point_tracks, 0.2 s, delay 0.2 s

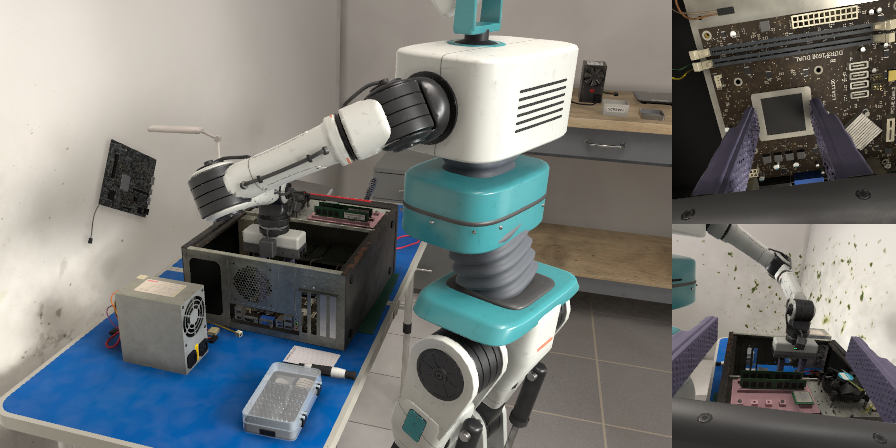R 116 -244 1632, -49 32 -81, -87 -19 45, 128. L -133 168 1457, -1 93 37, 95 13 -30, 50. Base. Camera 739, 1 -93 -38
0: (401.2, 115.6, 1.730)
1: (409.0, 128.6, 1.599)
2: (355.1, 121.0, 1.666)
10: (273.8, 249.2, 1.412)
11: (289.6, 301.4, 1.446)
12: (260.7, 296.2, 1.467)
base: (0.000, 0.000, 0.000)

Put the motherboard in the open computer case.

0: (401.2, 115.6, 1.730)
1: (408.9, 128.6, 1.599)
2: (355.1, 121.0, 1.666)
10: (273.9, 247.6, 1.411)
11: (287.8, 299.4, 1.446)
12: (263.1, 295.1, 1.464)
